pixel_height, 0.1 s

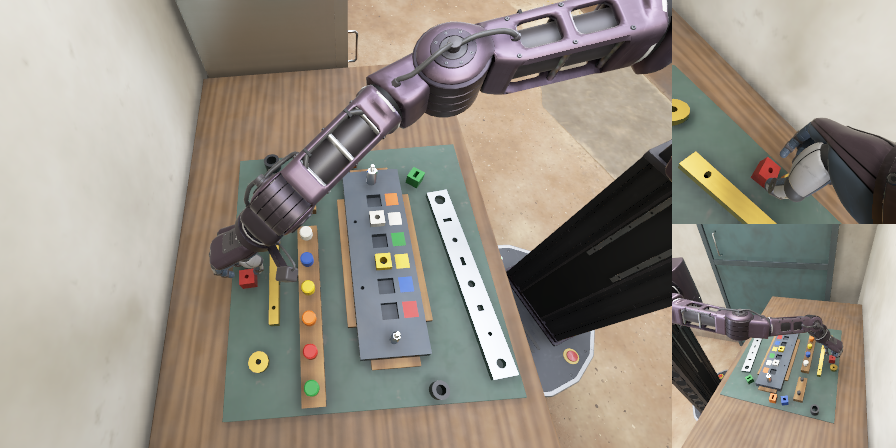R -173 546 196, 0 100 0, -99 0 -13, 18, tips 13 18 105, 13 61 105, 6 36 62, -8 34 55, -18 33 50. Base. Camera 599, -3 89 46, 100 3 0

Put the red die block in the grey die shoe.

R244273046500500500501t500500500i500499500m500500500l500500500 B500500500
